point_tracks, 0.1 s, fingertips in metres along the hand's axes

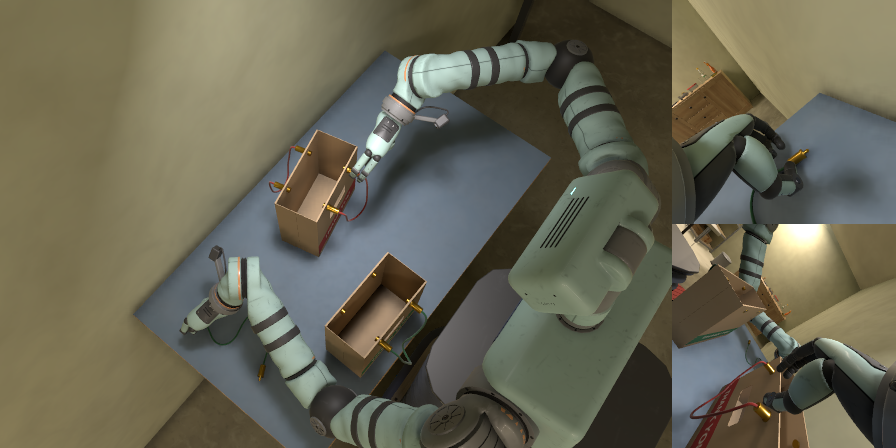R 54 -103 1236, -37 55 75, -47 59 -66, 32, tips 13 17 105, 18 62 106, 3 62 105. L -273 191 1321, -17 23 96, 71 -65 28, 12, tips 14 -22 90, 14 -56 92, 5 -36 63. Base. Camera 1310, 0 -39 -92
0: (391.1, 127.1, 1.146)
1: (369.4, 161.5, 1.253)
2: (357.3, 176.0, 1.219)
3 thumb: (0.013, 0.017, 0.105)
4 index: (0.018, 0.062, 0.106)
5 middle: (0.003, 0.062, 0.105)
10: (198.5, 311.8, 1.206)
11: (206.1, 312.1, 1.325)
12: (194.2, 322.8, 1.316)
13 thumb: (0.014, -0.022, 0.090)
14 index: (0.014, -0.056, 0.092)
15 middle: (0.005, -0.036, 0.063)
base: (0.000, 0.000, 0.000)

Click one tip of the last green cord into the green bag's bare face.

0: (391.0, 127.2, 1.146)
1: (369.3, 161.5, 1.253)
2: (357.2, 176.2, 1.219)
10: (200.0, 316.1, 1.221)
11: (207.2, 315.4, 1.341)
12: (195.5, 326.1, 1.332)
15 middle: (0.005, -0.036, 0.062)
